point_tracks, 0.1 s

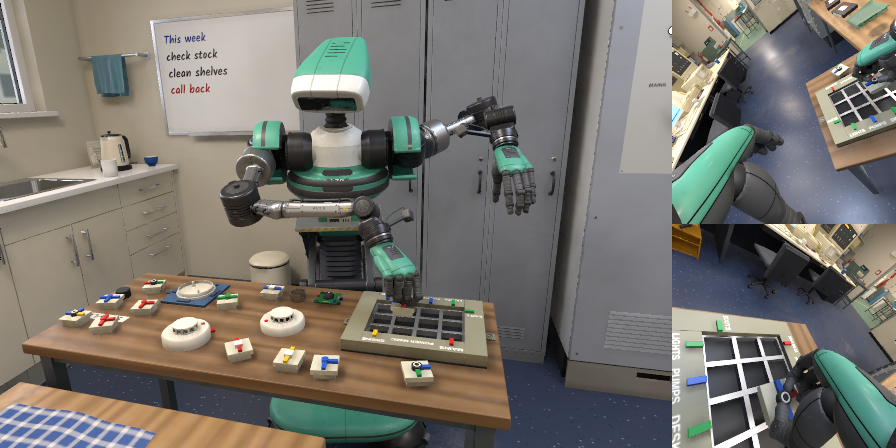R 144 174 929, 6 97 25, 50 19 -84, 6, tips 18 32 106, 18 61 108, 6 45 66, -10 42 59, -21 40 54. L 404 -49 1038, 4 96 27, 1 -28 96, 96, tips 15 12 123, 21 -106 124, 4 -106 125, -13 -107 122, -28 -104 102. Base. Camera 1287, -3 -96 -28
0: (401.0, 251.0, 0.899)
1: (398.2, 301.9, 0.940)
2: (405.9, 306.1, 0.918)
3: (0.018, 0.032, 0.106)
4: (0.018, 0.061, 0.108)
5: (0.006, 0.045, 0.066)
6: (-0.010, 0.042, 0.059)
7: (-0.021, 0.040, 0.054)
10: (506.4, 152.2, 1.005)
11: (494.9, 197.2, 1.094)
12: (512.3, 208.3, 0.982)
13: (0.015, 0.012, 0.123)
14: (0.021, -0.106, 0.124)
15: (0.004, -0.106, 0.125)
16: (-0.013, -0.107, 0.122)
17: (-0.028, -0.104, 0.102)
base: (0.000, 0.000, 0.000)

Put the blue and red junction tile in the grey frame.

0: (400.7, 255.7, 0.902)
1: (399.5, 306.3, 0.943)
2: (406.1, 310.2, 0.923)
3: (0.018, 0.033, 0.105)
4: (0.019, 0.058, 0.106)
6: (-0.010, 0.043, 0.058)
